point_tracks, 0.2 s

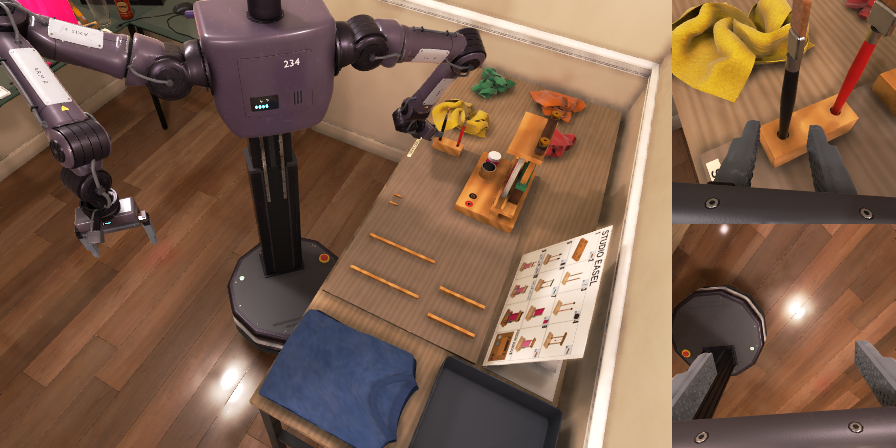R -465 44 1005, -3 60 80, -95 22 -21, 110. L 368 -344 1682, 68 2 73, 52 69 -50, 37. Base. Camera 2000, 3 -61 -80
0: (103.3, 208.8, 0.909)
1: (154.2, 236.5, 1.018)
2: (92.2, 250.1, 0.991)
10: (417.0, 123.6, 1.594)
11: (439.8, 134.2, 1.668)
12: (430.0, 125.0, 1.697)
base: (0.000, 0.000, 0.000)

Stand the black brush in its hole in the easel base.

0: (103.5, 208.8, 0.909)
1: (154.4, 236.4, 1.018)
2: (92.4, 250.1, 0.991)
10: (422.1, 125.6, 1.615)
11: (444.1, 135.8, 1.690)
12: (434.3, 126.8, 1.718)
